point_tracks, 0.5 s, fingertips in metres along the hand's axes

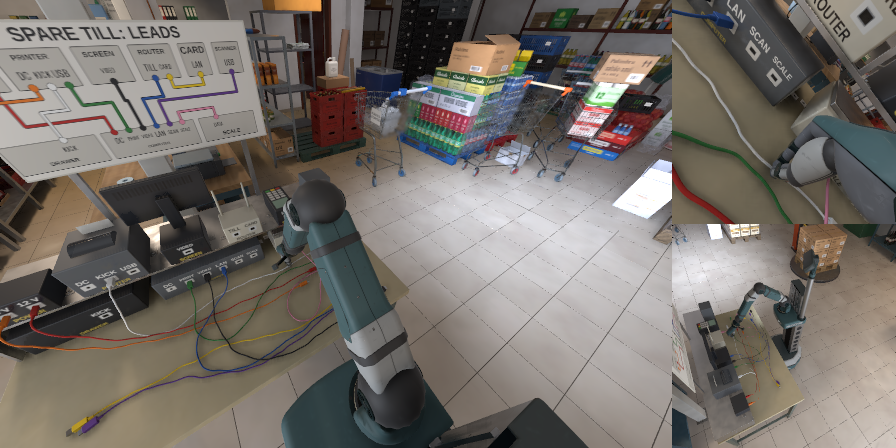R -199 165 939, 10 73 67, -60 -49 63, 0, tips 15 41 125, 17 50 125, 6 44 68. Base. Head -28 42. Camera 766, 0 -74 -67
0: (280.1, 243.1, 0.858)
1: (288.8, 263.8, 0.932)
2: (286.5, 260.9, 0.945)
3 thumb: (0.015, 0.041, 0.125)
4 index: (0.017, 0.050, 0.125)
5 middle: (0.006, 0.044, 0.068)
base: (0.000, 0.000, 0.000)
head: (-0.490, 0.734)

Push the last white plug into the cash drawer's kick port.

0: (275.7, 245.3, 0.849)
1: (284.9, 265.9, 0.924)
2: (282.5, 263.0, 0.937)
3 thumb: (0.016, 0.060, 0.118)
4 index: (0.020, 0.033, 0.118)
5 middle: (0.006, 0.044, 0.063)
